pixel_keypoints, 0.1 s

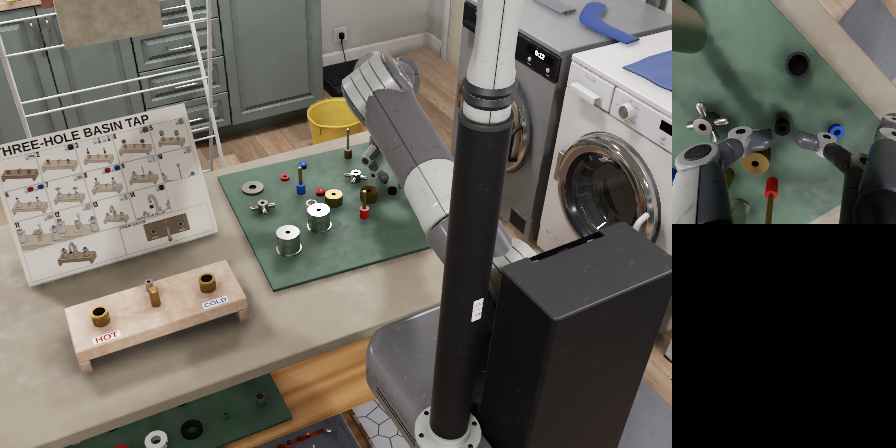R 139 -98 1787, 2 79 61, 87 29 -40, 26, tips 0 -26 158, 30 123 158, 0 24 160, -30 125 157. Base. Camera 1054, -2 -79 -61

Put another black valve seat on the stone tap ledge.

R557382504546441505565449503t500500501i500502499m500500500r500500500 B500500500
